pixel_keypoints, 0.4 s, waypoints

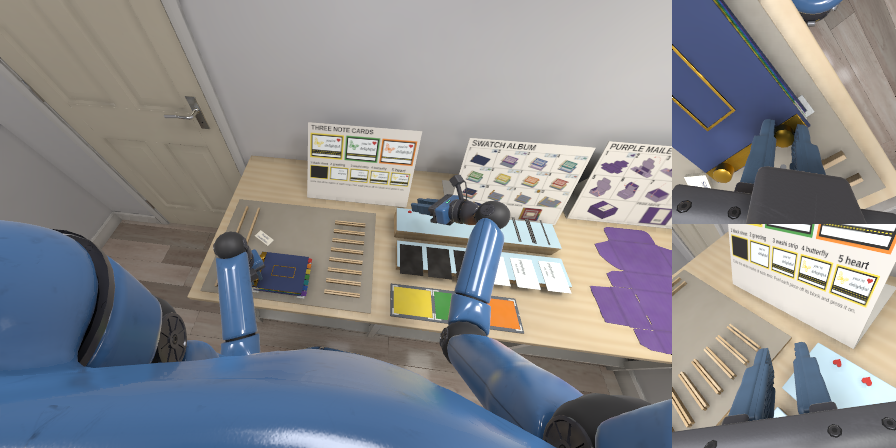R 267 -61 807, -57 -18 80, 76 -49 43, 22. L -266 177 816, -1 54 84, -82 48 -31, 19. Base. Head 11 57. Camera 843, 0 -54 -84

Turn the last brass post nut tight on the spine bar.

R616478500 L407557498411585497426573500 B500500500 E500500
